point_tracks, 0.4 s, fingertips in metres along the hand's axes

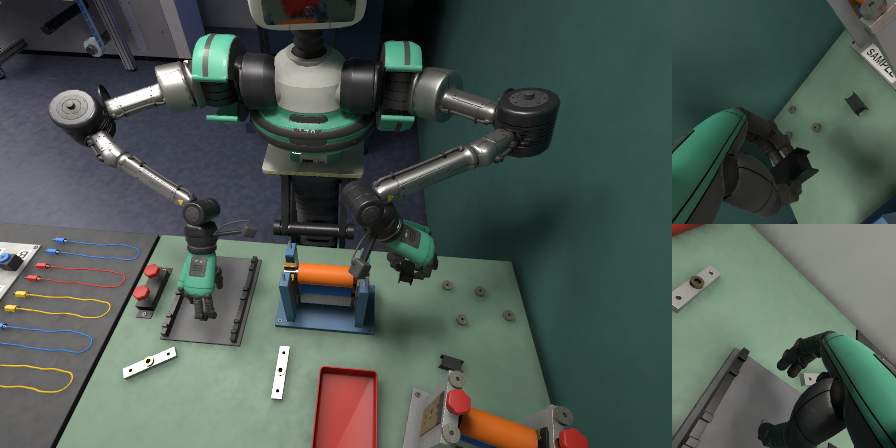R -286 177 811, -6 62 78, -8 78 -62, 59, tips 15 9 125, 23 84 126, 7 84 126, -10 40 66, -22 39 60. L 145 92 702, 3 47 88, -97 -20 14, 22, tips 15 -29 124, 23 -66 125, 6 -66 125, -10 -42 56, -22 -41 51. Base. Camera 849, 1 -62 -78
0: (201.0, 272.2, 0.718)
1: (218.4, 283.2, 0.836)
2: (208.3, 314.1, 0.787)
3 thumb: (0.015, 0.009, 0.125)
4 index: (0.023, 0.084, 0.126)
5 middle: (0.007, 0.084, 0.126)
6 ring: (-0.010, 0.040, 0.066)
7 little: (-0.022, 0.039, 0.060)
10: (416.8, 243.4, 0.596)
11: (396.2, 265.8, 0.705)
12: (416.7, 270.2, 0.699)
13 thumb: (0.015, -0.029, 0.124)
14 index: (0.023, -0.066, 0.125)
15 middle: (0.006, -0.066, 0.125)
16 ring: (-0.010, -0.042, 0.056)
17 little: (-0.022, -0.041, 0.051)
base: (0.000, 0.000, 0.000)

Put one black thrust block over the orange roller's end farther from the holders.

0: (201.0, 272.1, 0.718)
1: (218.4, 283.0, 0.837)
2: (208.3, 313.9, 0.788)
3 thumb: (0.014, 0.009, 0.125)
6 ring: (-0.010, 0.040, 0.065)
7 little: (-0.021, 0.039, 0.060)
10: (375.5, 233.4, 0.608)
11: (363.3, 257.9, 0.715)
12: (376.1, 259.3, 0.713)
13 thumb: (0.017, -0.049, 0.118)
14 index: (0.023, -0.055, 0.122)
15 middle: (0.005, -0.056, 0.121)
16 ring: (-0.010, -0.042, 0.057)
17 little: (-0.021, -0.041, 0.051)
